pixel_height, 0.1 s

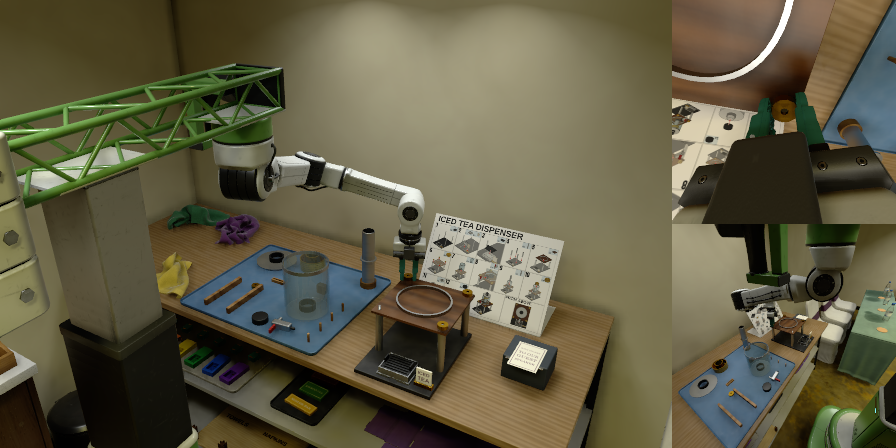R 207 905 1562, 0 100 0, -99 0 15, 27. Base. Camera 1073, -1 42 91, 100 2 0

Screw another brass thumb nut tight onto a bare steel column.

R407274169500556499473 B500500500
